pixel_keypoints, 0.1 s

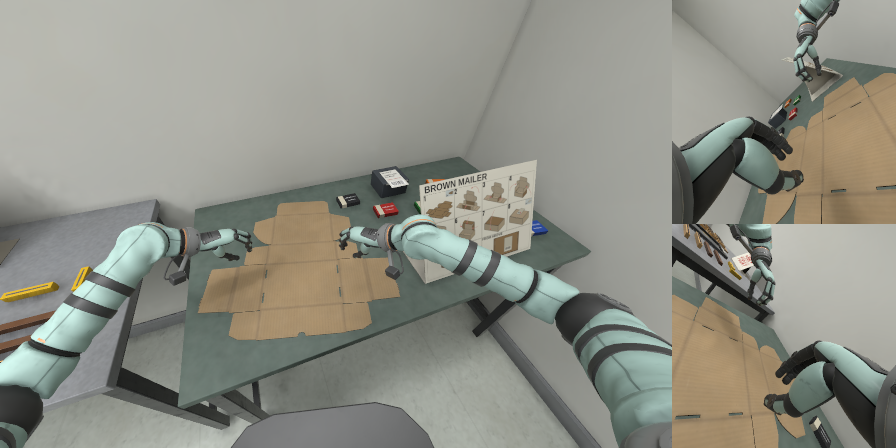R 37 69 634, -29 53 79, -79 -61 12, 25, tips 13 21 105, 18 58 105, 3 58 105. L -244 74 625, 27 52 81, -75 64 -16, 24, tips 13 -21 104, 18 -57 105, 4 -58 105. Base. Head -5 42. Camera 648, 1 -71 -71

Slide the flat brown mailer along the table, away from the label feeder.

R531511523519551521507538519t500500500i500500500m500500500 L378515524400557519416538521t500500500i500499500m500500500 B500500500
